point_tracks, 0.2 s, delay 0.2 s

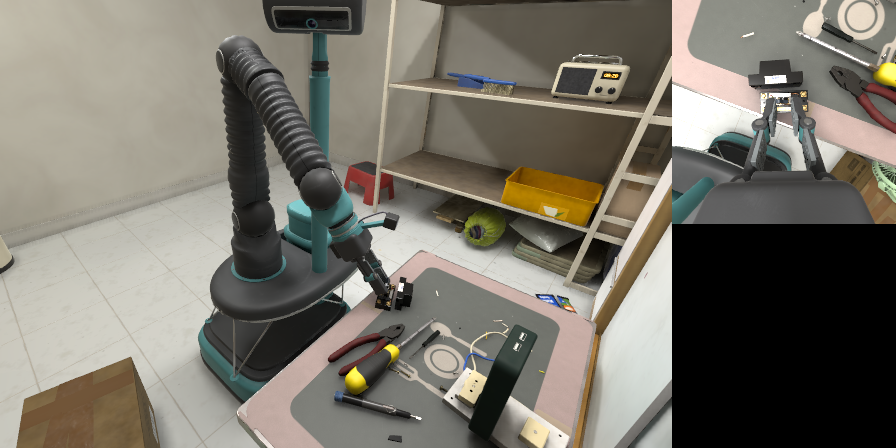R 93 123 679, 52 81 26, -31 46 -83, 18. Camera 477, 3 -87 -49
0: (350.1, 235.7, 0.647)
1: (381.3, 276.5, 0.694)
2: (377.8, 287.7, 0.663)

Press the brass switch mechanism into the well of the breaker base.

0: (349.7, 237.3, 0.649)
1: (380.0, 280.4, 0.689)
2: (378.1, 286.4, 0.672)
